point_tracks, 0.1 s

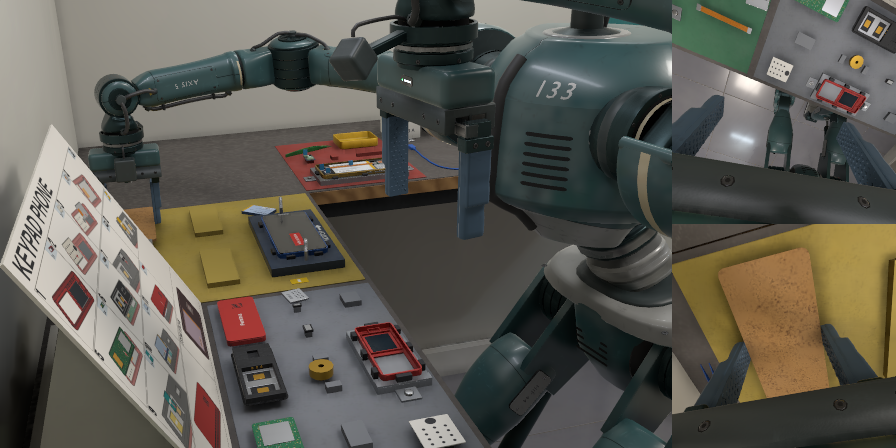R -343 -10 1296, 3 93 36, 97 -11 22, 69. L 82 -20 665, 3 93 37, -42 -32 85, 110. Base. Camera 475, -3 -93 -37
0: (122.6, 148.3, 1.253)
1: (104.3, 220.2, 1.287)
2: (158.7, 214.2, 1.306)
10: (431.9, 60.0, 0.621)
11: (393.2, 179.4, 0.720)
12: (472.9, 223.8, 0.610)
base: (0.000, 0.000, 0.000)

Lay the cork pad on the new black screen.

0: (121.9, 143.0, 1.250)
1: (104.6, 215.1, 1.284)
2: (157.1, 209.4, 1.303)
10: (431.9, 59.9, 0.621)
11: (393.2, 179.3, 0.720)
12: (472.8, 223.8, 0.610)
